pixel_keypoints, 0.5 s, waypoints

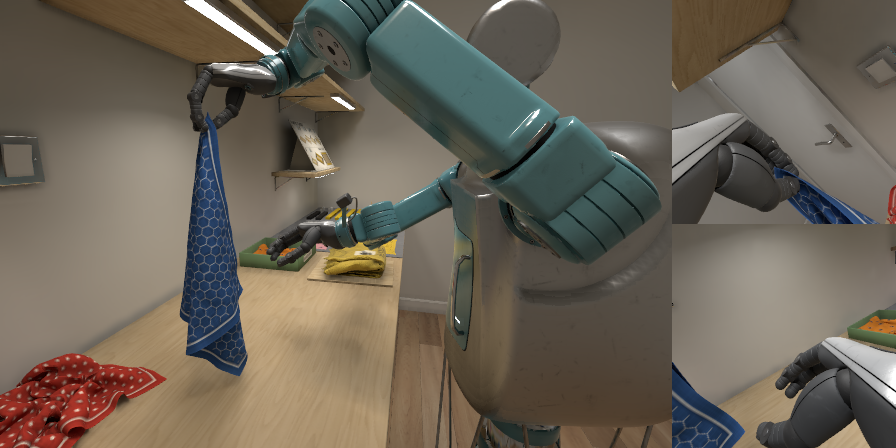R -119 67 688, -77 56 -29, -49 -24 84, 41, tips 15 19 124, 21 75 125, 4 75 125. L -211 -157 537, -36 93 -12, 64 34 69, 0, tips 15 -42 123, 21 -55 125, 4 -52 124. Base. Camera 1220, 1 -98 -22

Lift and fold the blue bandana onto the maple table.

R481497521445553514433541501t500504500i500498500m500498500 L399258500376359503363348497t501492497i500507498m500501500
